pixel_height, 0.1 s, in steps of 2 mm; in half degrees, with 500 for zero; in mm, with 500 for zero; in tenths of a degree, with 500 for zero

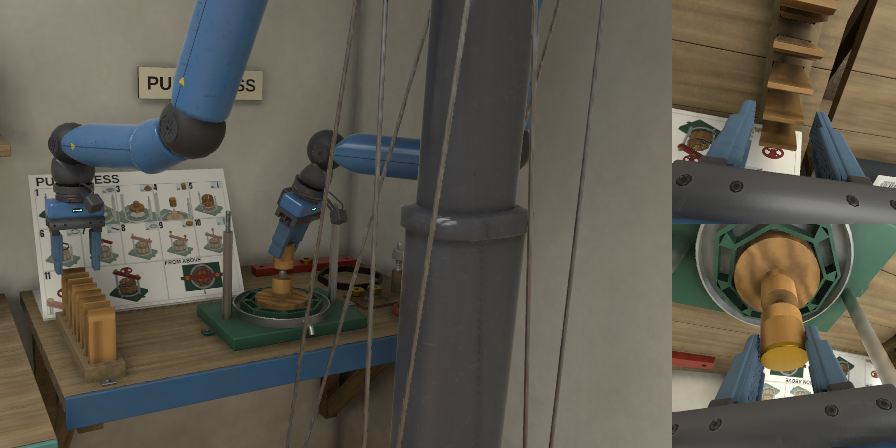R -86 372 1353, -35 92 20, -50 0 -87, 41. L -459 394 1248, 0 100 0, -86 0 -50, 54. Base. Camera 1270, 1 23 97, 100 -5 0

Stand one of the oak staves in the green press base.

R282252444500500500490 L076272430500501501500 B500500500
